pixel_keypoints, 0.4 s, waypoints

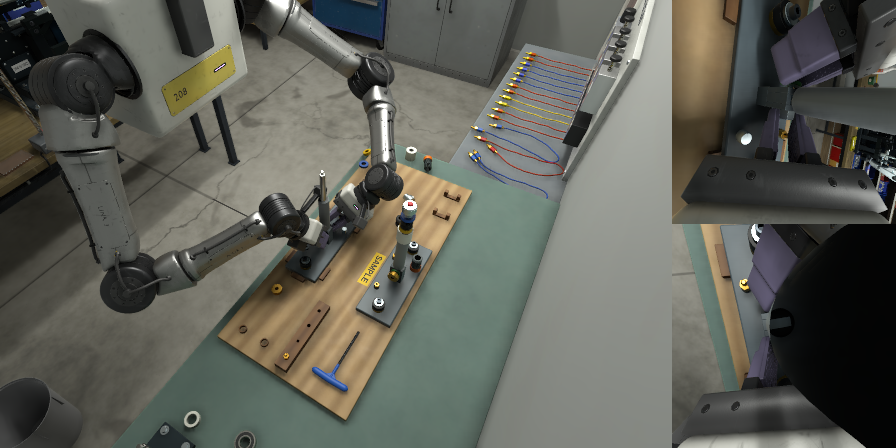R -45 39 1007, 44 33 83, 83 22 -52, 21. L -9 -5 1044, -73 55 40, -66 -71 -22, 15. Base. Camera 865, -1 -64 -77

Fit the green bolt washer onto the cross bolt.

R456497501473517505491525497 L530456499492489500499501498 B500500500
